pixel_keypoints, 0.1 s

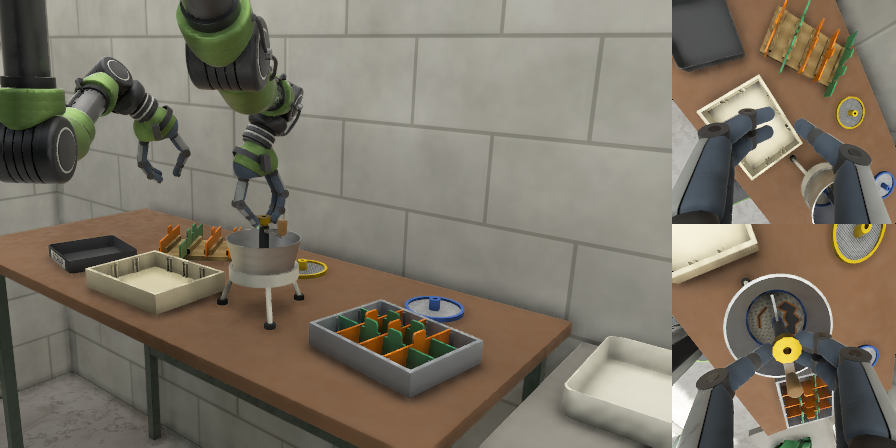R -145 -13 1241, 9 94 34, 78 -27 56, 20, tips 0 -18 144, 12 20 146, -12 18 146. L -372 -114 1378, 5 80 59, 95 -21 22, 22, tips 0 20 145, 12 -19 146, -12 -19 146. Base. Camera 497, 3 -97 -25

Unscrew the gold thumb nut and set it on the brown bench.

R423401495424492499429484499t500523490i500477491m500483494 L319348500339419500323424501t500500500i500500500m500500500 B500500500
